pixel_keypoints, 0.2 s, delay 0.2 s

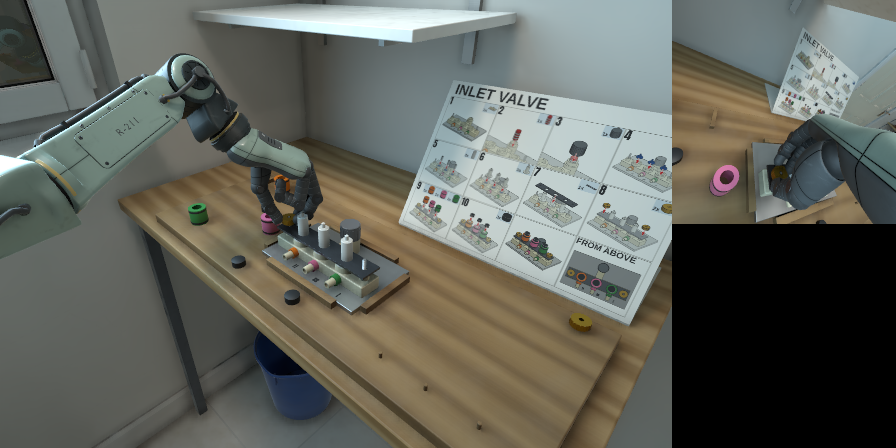R -84 -18 723, 4 85 52, 99 -12 11, 17, tips 19 38 148, 31 74 150, 8 73 149, -13 51 68. Base. Camera 448, -2 -86 -52

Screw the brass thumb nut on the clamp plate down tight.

R444386500440488493463480506t500499500i500501500m500501500r500499500 B500500500
